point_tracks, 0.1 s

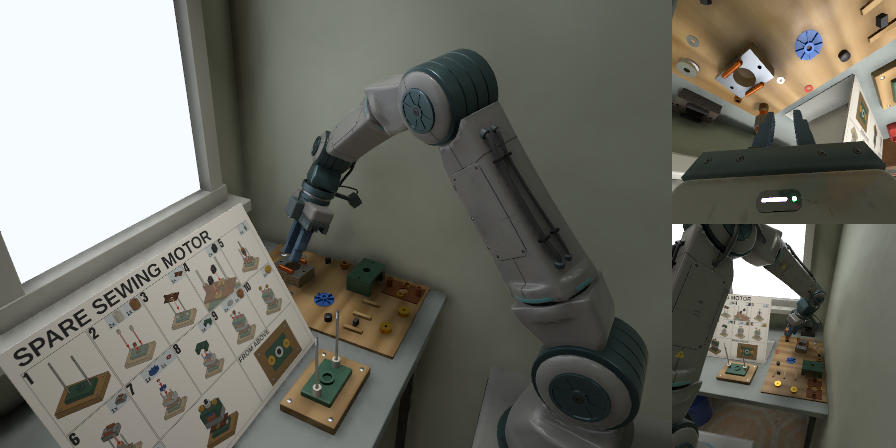R -90 58 945, -39 88 27, 44 43 -79, 26. Base. Camera 626, 1 -87 -48
0: (313.1, 199.2, 0.913)
1: (287.6, 245.7, 0.964)
2: (295.6, 256.4, 0.927)
base: (0.000, 0.000, 0.000)

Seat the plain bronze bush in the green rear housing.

0: (297.4, 204.4, 0.950)
1: (274.1, 246.6, 1.008)
2: (278.2, 257.7, 0.970)
